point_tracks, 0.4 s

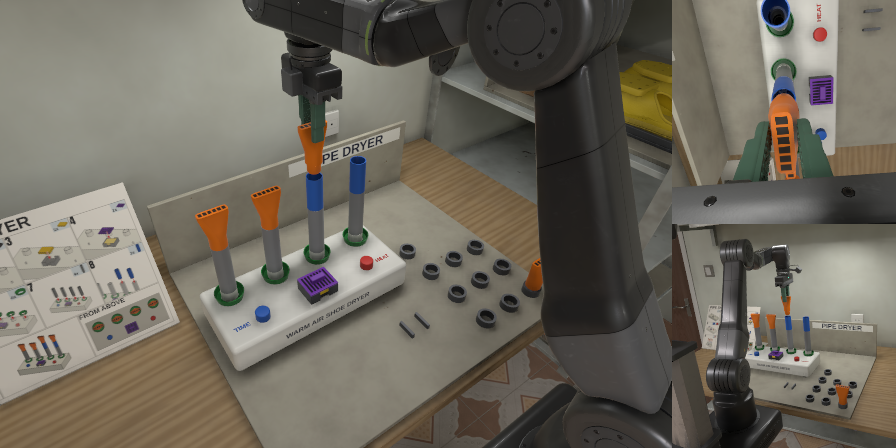R -40 -159 768, 0 77 63, 56 53 -64, 22. Base. Camera 743, 0 -77 -63
0: (309.3, 60.1, 0.692)
1: (305.2, 125.5, 0.781)
2: (318.1, 135.2, 0.754)
base: (0.000, 0.000, 0.000)

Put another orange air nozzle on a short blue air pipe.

0: (309.4, 61.9, 0.694)
1: (305.9, 127.6, 0.782)
2: (317.1, 135.9, 0.759)
